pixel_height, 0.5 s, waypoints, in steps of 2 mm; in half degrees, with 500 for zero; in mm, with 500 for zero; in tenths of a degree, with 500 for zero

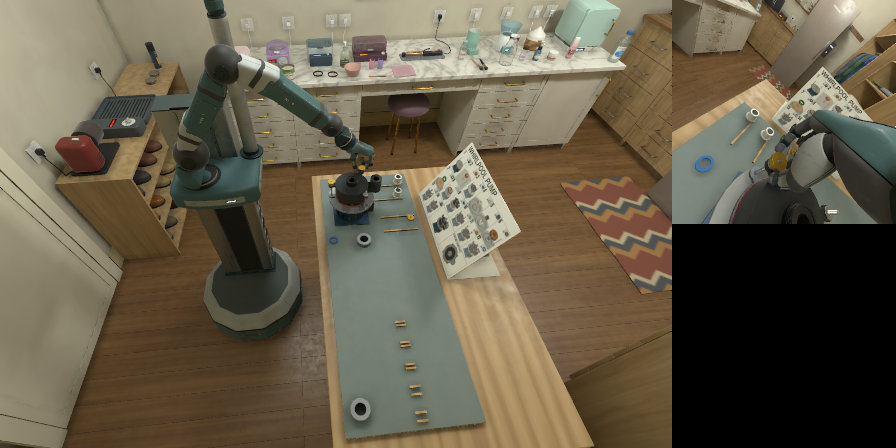R 94 846 951, 1 100 0, 100 -1 9, 16, tips 9 25 125, 22 67 126, 6 45 69. Base. Camera 1921, 0 78 63, 100 0 0

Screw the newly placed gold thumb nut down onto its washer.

R361167537500500500485t501520497i501480495m500500499 B500500500
